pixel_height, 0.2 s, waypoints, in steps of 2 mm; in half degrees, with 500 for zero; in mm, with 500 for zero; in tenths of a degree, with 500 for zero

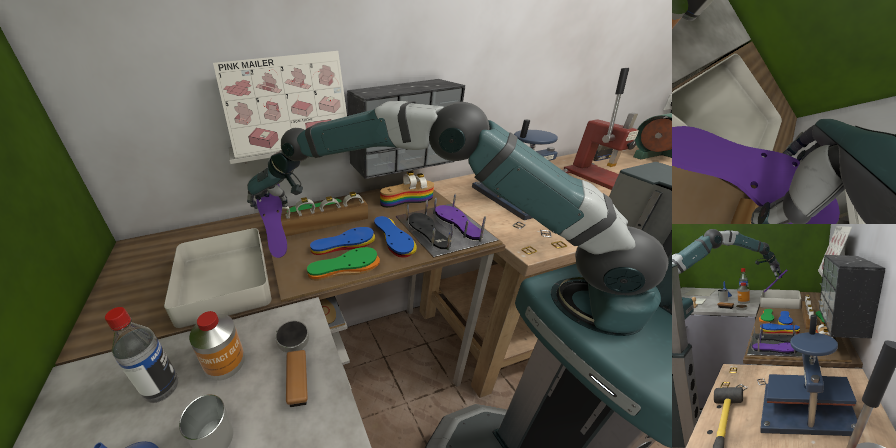R -220 432 798, 0 90 43, -100 0 -1, 47, tips 16 3 125, 15 86 126, 6 45 63. Base. Camera 1581, -3 54 84, 100 6 0

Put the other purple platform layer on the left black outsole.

R268203575500500500486t499509501i500491500m500500500 B383500506
